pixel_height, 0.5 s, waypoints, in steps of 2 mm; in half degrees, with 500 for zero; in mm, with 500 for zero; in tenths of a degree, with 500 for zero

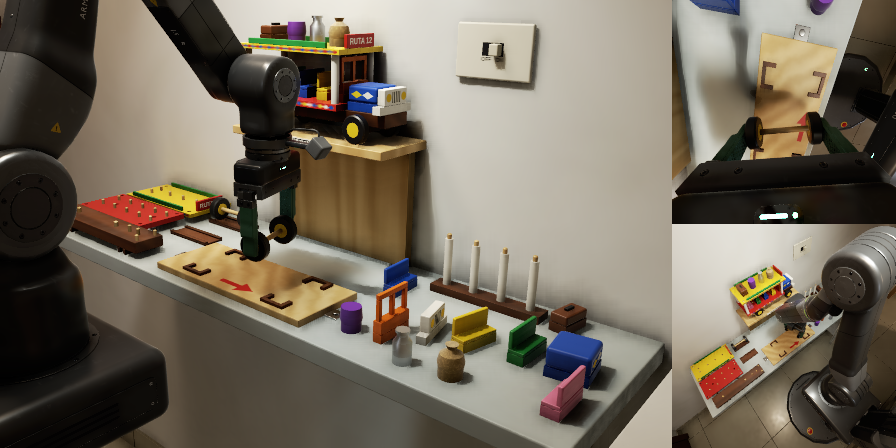R -96 338 956, -1 100 1, -43 0 -90, 93. Base. Camera 1222, 0 32 95, 100 -1 0

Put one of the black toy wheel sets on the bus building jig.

R298253437499530499490 B500500500
